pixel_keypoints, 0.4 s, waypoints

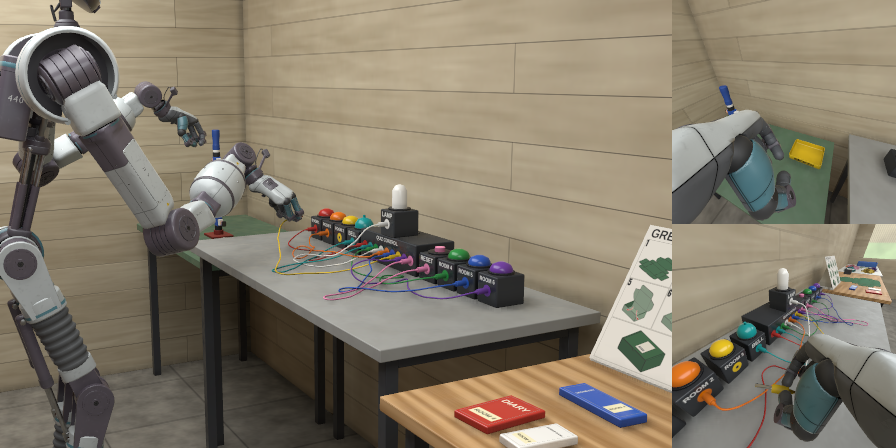R -140 -9 2656, 30 80 52, 68 20 -71, 0, tips 25 44 133, 28 71 135, 9 56 79. L -489 -274 3011, 44 90 -2, -38 16 -91, 10, tips 24 -37 133, 26 -80 135, 9 -54 93. Base. Camera 553, -1 -98 -17

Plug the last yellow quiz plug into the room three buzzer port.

R460462515475508510477511508t501509496i501491496m500500500 L348339500361384502364383498t500501500i500499500m499499500 B500500500
